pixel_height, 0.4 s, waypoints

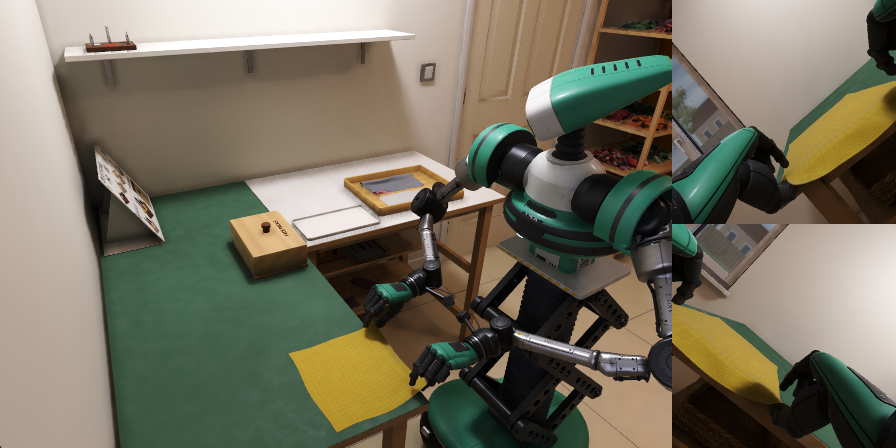R 91 799 949, -59 75 -31, -62 -66 -42, 12, tips 15 28 124, 15 66 125, 6 43 74, -10 40 65, -22 39 59. L 184 800 754, -59 74 -31, 71 66 25, 10, tips 15 -29 124, 16 -64 125, 6 -43 73, -10 -40 66, -21 -39 59. Base. Camera 815, 0 47 88, 100 0 0

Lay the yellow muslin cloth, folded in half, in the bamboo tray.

R372324014500500500495t500504501i500497501m500501501r501500501l501500500 L420382012500500500497t500498501i500503501m500500500r500500500l500500500 B500500500
